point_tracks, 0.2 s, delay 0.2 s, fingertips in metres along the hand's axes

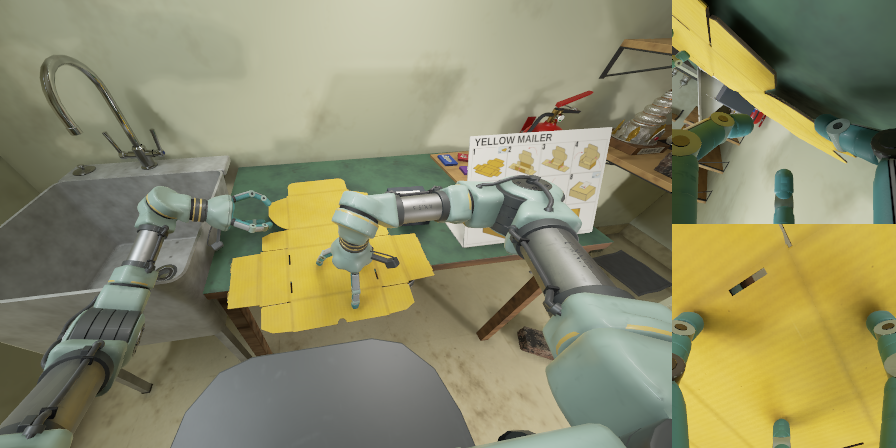R 30 123 605, -4 58 81, -76 51 -40, 142, tips 0 -81 147, 71 41 147, -68 36 148. L -206 -21 683, 83 8 55, -53 39 75, 60, tips 0 38 146, 33 -19 146, -33 -19 146. Base. Head -9 43. Camera 521, 0 -72 -69
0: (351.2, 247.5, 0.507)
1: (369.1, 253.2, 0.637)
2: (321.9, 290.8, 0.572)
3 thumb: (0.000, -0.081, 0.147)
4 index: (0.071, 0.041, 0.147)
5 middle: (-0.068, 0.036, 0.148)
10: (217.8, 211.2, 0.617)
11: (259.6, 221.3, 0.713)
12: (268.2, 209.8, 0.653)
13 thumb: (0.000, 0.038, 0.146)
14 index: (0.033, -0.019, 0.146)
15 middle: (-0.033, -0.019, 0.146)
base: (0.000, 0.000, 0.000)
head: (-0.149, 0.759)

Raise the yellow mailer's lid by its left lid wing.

0: (352.9, 253.1, 0.502)
1: (368.1, 255.0, 0.632)
2: (324.9, 290.5, 0.578)
3 thumb: (0.000, -0.079, 0.148)
4 index: (0.070, 0.037, 0.148)
5 middle: (-0.065, 0.037, 0.149)
10: (225.0, 211.2, 0.621)
11: (265.7, 221.0, 0.716)
12: (274.7, 209.5, 0.657)
14 index: (0.032, -0.019, 0.146)
